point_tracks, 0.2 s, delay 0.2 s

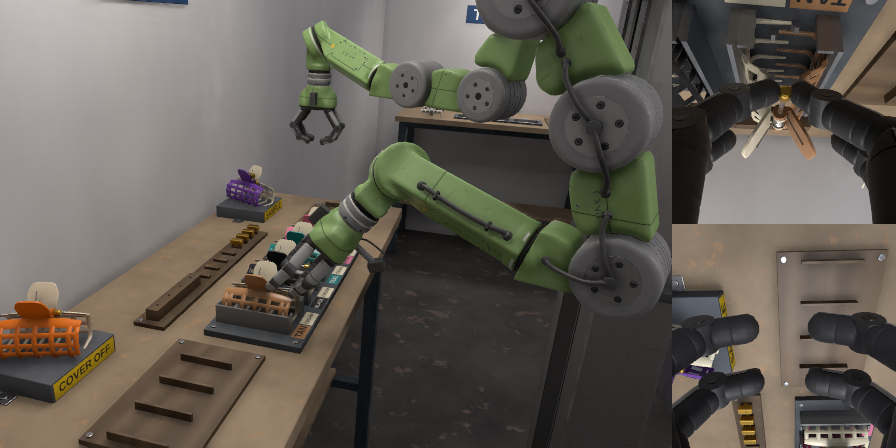R -49 -208 1411, -5 94 35, 97 13 -22, 26, tips 18 -21 131, 18 21 131, -18 20 130, -18 -20 130. L -75 90 875, -66 65 37, -19 33 -92, 4, tips 18 10 147, 18 -10 146, -18 -40 147, -18 41 147. Base. Camera 1333, 4 -94 -35
0: (317.6, 95.4, 1.369)
1: (307.5, 141.8, 1.416)
2: (324.5, 143.5, 1.406)
3: (0.018, -0.021, 0.131)
4: (0.018, 0.021, 0.131)
5: (-0.018, 0.020, 0.130)
6: (-0.018, -0.020, 0.130)
10: (338.1, 231.0, 0.831)
11: (286.3, 282.5, 0.864)
12: (290.4, 276.1, 0.886)
13: (0.018, 0.010, 0.147)
14: (0.018, -0.010, 0.146)
15: (-0.018, -0.040, 0.147)
16: (-0.018, 0.041, 0.147)
base: (0.000, 0.000, 0.000)

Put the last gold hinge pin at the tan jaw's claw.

0: (317.6, 95.4, 1.369)
1: (307.6, 141.7, 1.416)
2: (324.5, 143.5, 1.406)
5: (-0.018, 0.021, 0.130)
10: (332.8, 230.3, 0.833)
11: (281.7, 281.2, 0.868)
12: (285.2, 275.9, 0.887)
13: (0.018, 0.005, 0.145)
14: (0.018, -0.003, 0.143)
15: (-0.018, -0.041, 0.147)
